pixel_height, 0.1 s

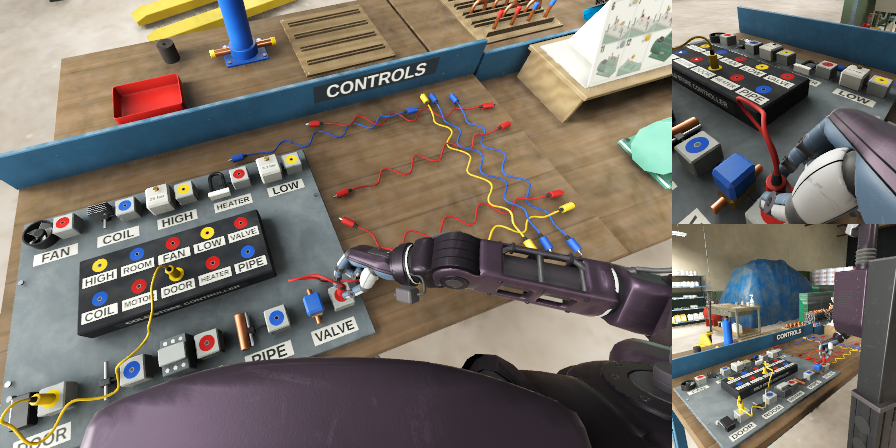R 11 524 152, -47 79 -39, -63 1 78, 4, tips 13 28 104, 13 51 105, 6 38 53, -9 35 47, -18 35 43. Base. Head 0 62. Camera 605, 0 88 47, 100 0 0

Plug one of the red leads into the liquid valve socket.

R342287079501500500496t501511497i501490497m500500500r500500500l500500500 B500500500 E501500
